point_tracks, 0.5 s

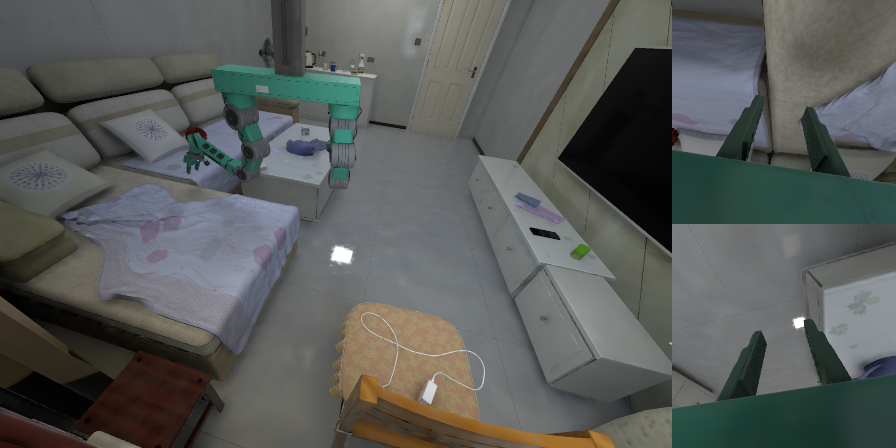R -6 -408 1586, -5 66 75, -97 -22 13, 50. L -920 -338 1540, -49 56 66, -40 53 -75, 50. Base. Camera 1334, 9 -78 -63
0: (334.9, 144.8, 1.496)
1: (339.2, 162.2, 1.581)
2: (329.0, 160.3, 1.590)
10: (193.4, 156.2, 1.460)
11: (186.8, 172.2, 1.514)
12: (196.0, 168.2, 1.566)
base: (0.000, 0.000, 0.000)

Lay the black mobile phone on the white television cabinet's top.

0: (334.9, 144.7, 1.495)
1: (339.2, 162.2, 1.581)
2: (329.0, 160.2, 1.590)
10: (172.0, 160.8, 1.426)
11: (164.6, 176.6, 1.474)
12: (173.7, 171.9, 1.528)
